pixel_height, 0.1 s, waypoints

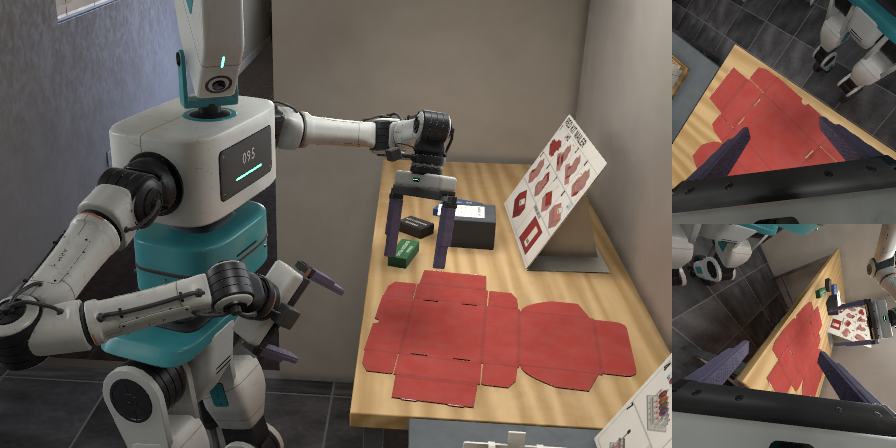R -35 692 1235, 44 60 67, 56 -77 32, 128. L 160 687 1494, -13 94 -32, -63 17 76, 128. Base. Camera 830, 0 38 92, 100 -1 0

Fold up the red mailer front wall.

R311322138500500500500 L413255144499501500500 B503500527
